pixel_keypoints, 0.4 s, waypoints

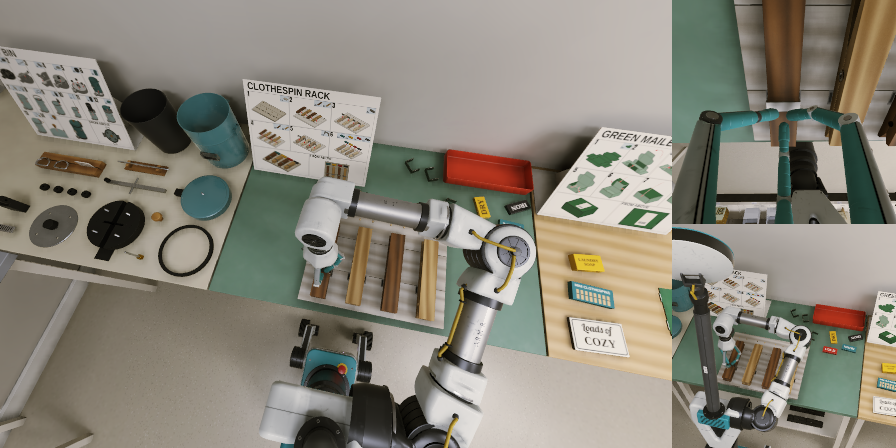R -40 140 738, -2 48 88, 75 59 -30, 11, tips 0 -15 196, 9 5 196, -9 5 196. Base. Camera 1634, 0 -36 -93

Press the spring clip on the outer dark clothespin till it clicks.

R484551521480562523492579515t500491503i511506504m488507504 B501500500
